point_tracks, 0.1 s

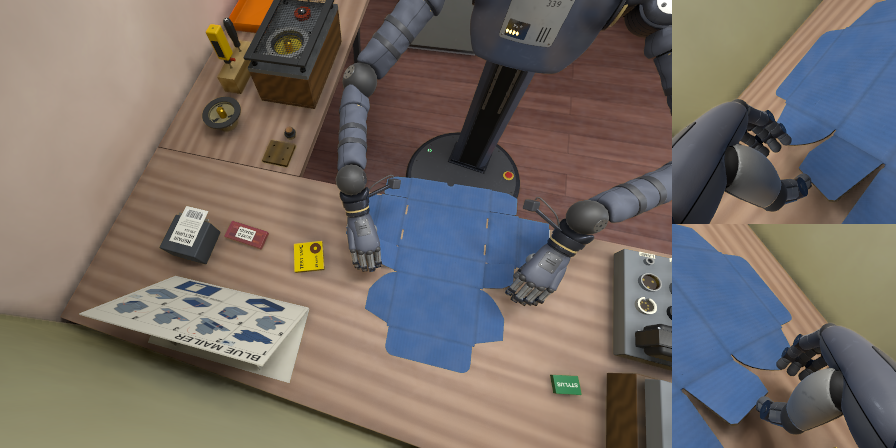R 97 85 904, 15 58 80, 17 79 -59, 38, tips 24 22 124, 21 75 126, 4 75 125, -12 75 122, -28 77 109. L 448 151 836, -2 55 84, 64 -64 43, 39, tips 23 -21 124, 21 -75 125, 4 -75 126, -12 -75 122, -28 -77 109. Base. Camera 929, -11 -39 -91
0: (368.2, 229.6, 0.808)
1: (368.7, 245.7, 0.922)
2: (373.7, 263.9, 0.887)
3: (0.024, 0.022, 0.124)
4: (0.021, 0.075, 0.126)
5: (0.004, 0.075, 0.125)
6: (-0.012, 0.075, 0.122)
7: (-0.028, 0.077, 0.109)
10: (541.4, 261.9, 0.735)
11: (520.3, 275.3, 0.848)
12: (510.6, 292.2, 0.823)
13: (0.023, -0.021, 0.124)
14: (0.021, -0.075, 0.125)
15: (0.004, -0.075, 0.126)
16: (-0.012, -0.075, 0.122)
17: (-0.028, -0.077, 0.109)
base: (0.000, 0.000, 0.000)

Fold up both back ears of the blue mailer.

0: (364.6, 231.7, 0.828)
1: (365.9, 247.4, 0.941)
2: (370.4, 265.1, 0.907)
3: (0.028, 0.023, 0.124)
4: (0.021, 0.074, 0.126)
5: (0.004, 0.074, 0.125)
10: (541.6, 265.2, 0.751)
11: (520.2, 278.3, 0.864)
12: (511.4, 294.1, 0.839)
13: (0.026, -0.023, 0.124)
